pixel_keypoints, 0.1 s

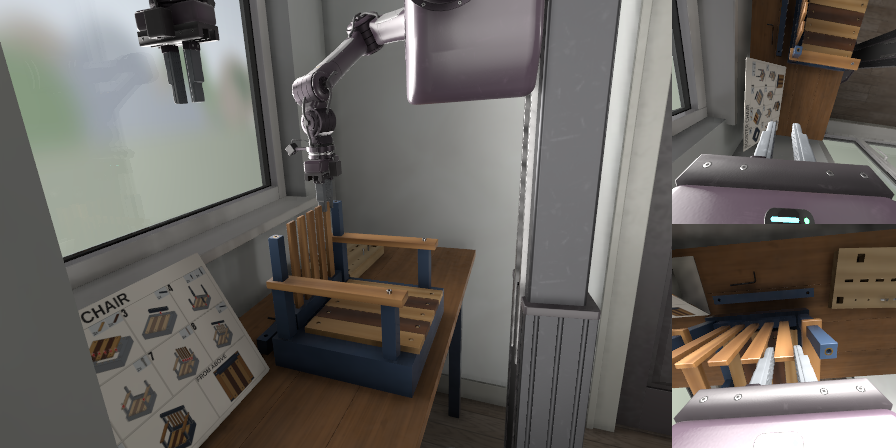R -26 -48 1012, 8 96 29, 40 -29 87, 27. L -228 -199 609, 7 95 29, 93 4 -36, 22. Base. Camera 546, -7 -96 -29

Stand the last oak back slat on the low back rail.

R485401500484475494494466505 L338178500364305500342308500 B500500500
